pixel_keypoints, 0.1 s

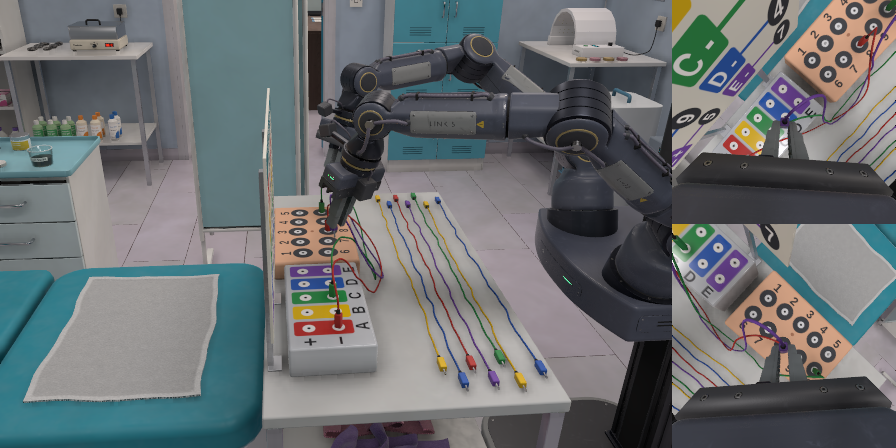R -12 -109 1373, -29 93 22, -79 -36 50, 11. L 2 -8 1128, -29 77 56, 73 -20 65, 11. Base. Camera 672, 1 -90 -43

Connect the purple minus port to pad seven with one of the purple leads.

R506378502489454489482449487 L512435525490498529483501535
